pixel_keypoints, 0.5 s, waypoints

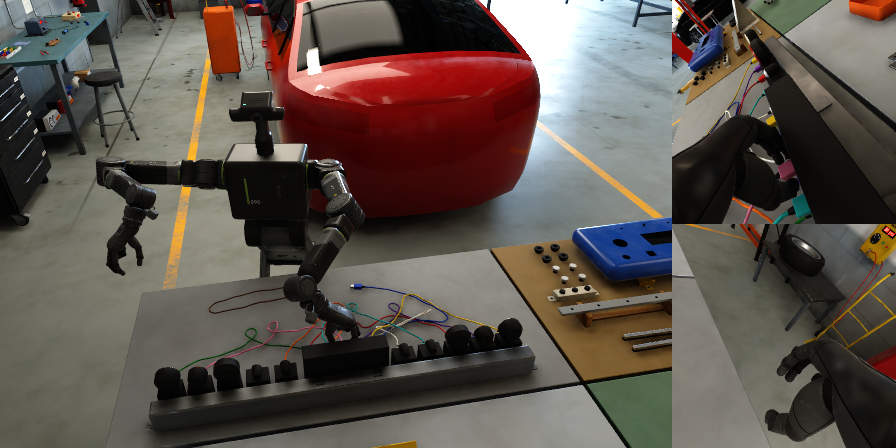R -644 133 1611, 12 88 45, -70 40 -59, 44, tips 15 17 124, 23 76 125, 7 76 126, -10 41 66, -21 39 60. L 19 344 1468, 5 90 44, -99 11 -10, 24, tips 14 -27 124, 23 -66 126, 5 -66 125, -10 -41 58, -22 -41 52. Base. Camera 1191, -3 -84 -55

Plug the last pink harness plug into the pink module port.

R283512500305554502284570498t500500500i501500500m500499499r500500500l500501500 L503615522495668520513665521t501500500i501500500m501500500r500501506l500501506 B500500500
